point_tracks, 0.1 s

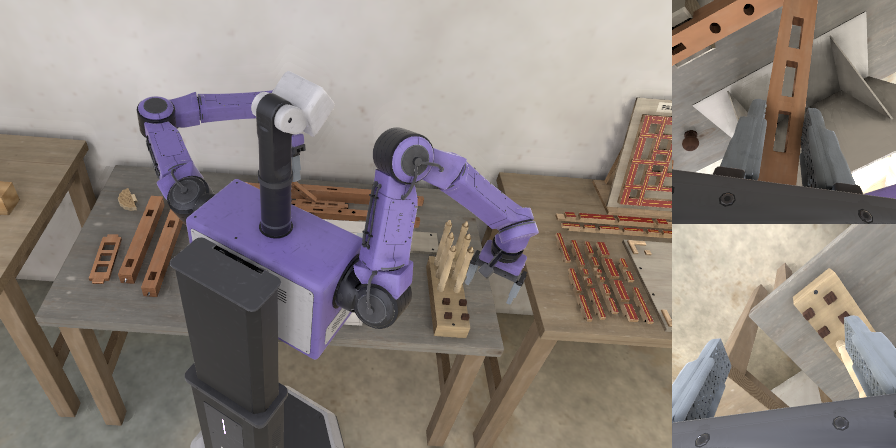R 372 153 1315, -7 72 69, -85 -40 33, 94. L -132 -139 1582, 8 94 35, 80 14 -58, 31. Base. Camera 1276, 7 -72 -69
0: (503.5, 252.8, 1.232)
1: (512.1, 297.1, 1.296)
2: (467.3, 276.2, 1.334)
10: (285.0, 134.2, 1.541)
11: (296.3, 176.0, 1.568)
12: (283.2, 174.4, 1.597)
base: (0.000, 0.000, 0.000)

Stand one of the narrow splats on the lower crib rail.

0: (503.4, 252.7, 1.232)
1: (512.0, 297.0, 1.296)
2: (467.3, 276.1, 1.334)
10: (274.6, 122.6, 1.572)
11: (280.4, 164.7, 1.585)
12: (267.6, 164.1, 1.597)
